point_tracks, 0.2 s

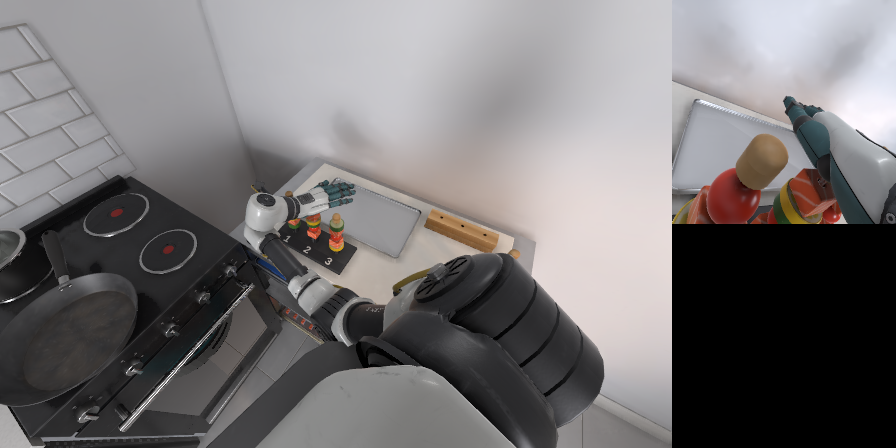R -34 -44 771, 35 33 88, 76 -65 -6, 28, tips 55 104 74, 26 141 101, 4 154 101, -18 145 97, -40 123 85. Base. Head -43 50. Camera 689, 0 -64 -77
0: (306.2, 191.5, 0.665)
1: (317.9, 213.8, 0.772)
2: (329.9, 203.6, 0.769)
3: (0.055, 0.104, 0.074)
4: (0.026, 0.141, 0.101)
5: (0.004, 0.154, 0.101)
6: (-0.018, 0.145, 0.097)
7: (-0.040, 0.123, 0.085)
base: (0.000, 0.000, 0.000)
head: (-0.745, 0.880)

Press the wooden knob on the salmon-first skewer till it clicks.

0: (303.1, 186.9, 0.661)
1: (315.4, 209.7, 0.768)
2: (327.4, 199.0, 0.765)
3: (0.055, 0.103, 0.074)
4: (0.027, 0.144, 0.096)
